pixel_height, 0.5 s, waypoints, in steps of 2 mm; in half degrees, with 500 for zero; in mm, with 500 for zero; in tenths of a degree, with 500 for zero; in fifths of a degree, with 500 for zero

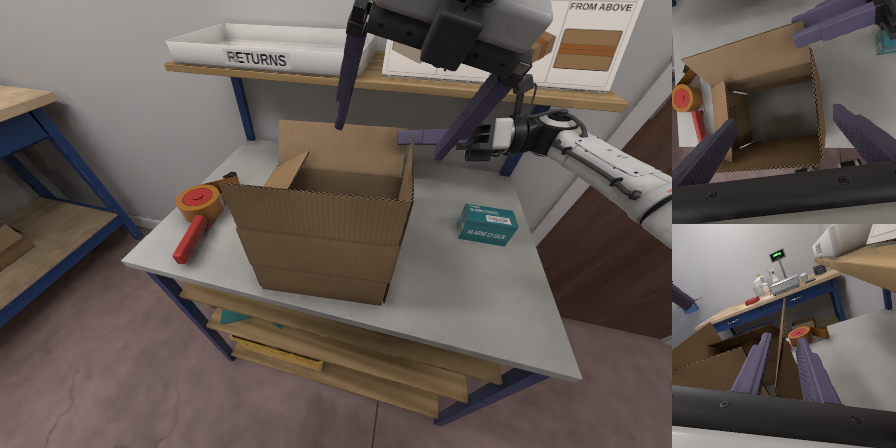R 128 240 465, -99 9 11, 14 50 85, 34. L 74 158 322, -15 92 37, 96 23 -17, 128. Base. Head 3 46. Camera 1295, 0 72 70, 100 0 0

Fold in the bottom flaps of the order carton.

R388138526500500500483 L391132568 B500500500
